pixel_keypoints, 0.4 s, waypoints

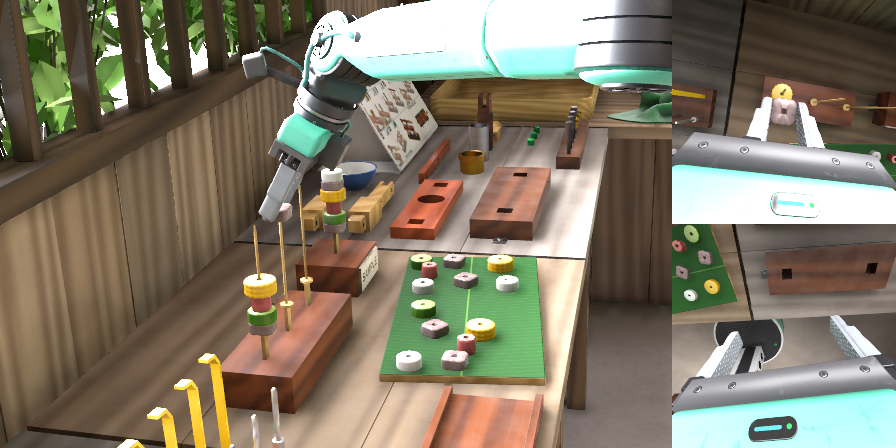R 315 -278 1685, 6 94 32, 17 -33 93, 110. L -70 -25 1178, -42 80 42, 29 -33 90, 30. Camera 608, -6 -94 -32

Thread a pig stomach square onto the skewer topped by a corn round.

R684148500 L479339501444458499431475503
